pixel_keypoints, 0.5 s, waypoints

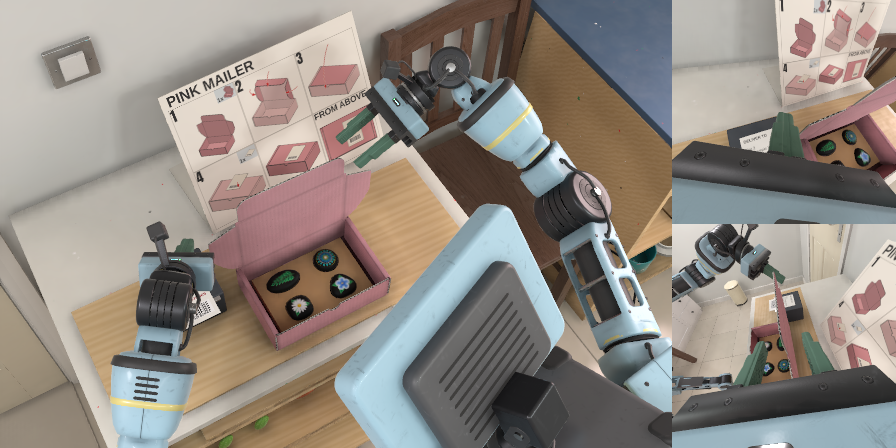R 29 -128 1350, -76 63 16, -50 -73 46, 49. L -250 38 1332, -2 -38 93, 100 1 2, 0. Base. Camera 1355, 3 -53 -85

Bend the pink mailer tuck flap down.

R551348507503427511490401502 L339579500 B500500500
